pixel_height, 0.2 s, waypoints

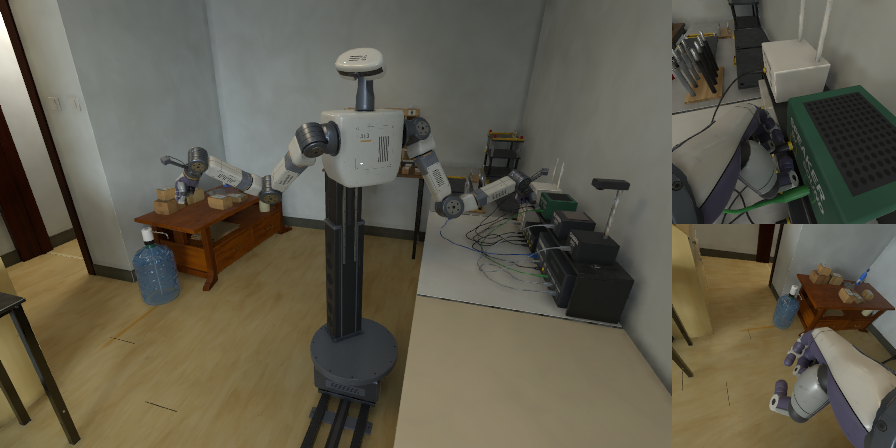R -620 433 1251, -28 94 -18, -54 0 84, 11, tips 17 28 106, 17 66 108, 7 43 74, -10 40 66, -21 39 59. L 921 536 1454, 56 81 -17, -27 -2 -96, 12, tips 17 -28 106, 17 -66 108, 6 -44 75, -10 -40 67, -22 -40 59. Base. Camera 719, 0 39 92, 100 1 0

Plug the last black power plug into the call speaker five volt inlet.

R178202286500500500501t500500500i500500500m500500500r500500500l500500500 L534204198500500500499t501500500i500501501m500501499r500500500l500500499 B500500500
